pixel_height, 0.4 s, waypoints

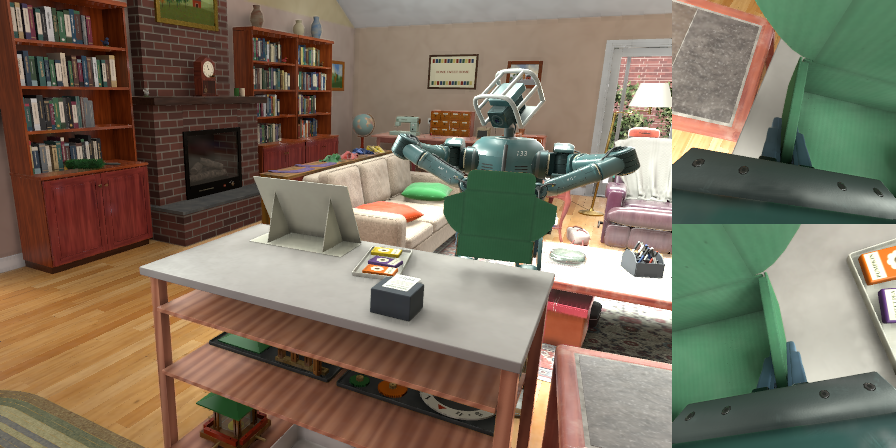R 439 506 1672, -19 84 -50, -94 0 35, 9. L 652 506 1583, -18 84 -50, -94 0 35, 9. Base. Camera 608, 0 26 97, 100 -2 0

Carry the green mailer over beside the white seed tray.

R460242103500501500491 L530251103500499499491 B546539454
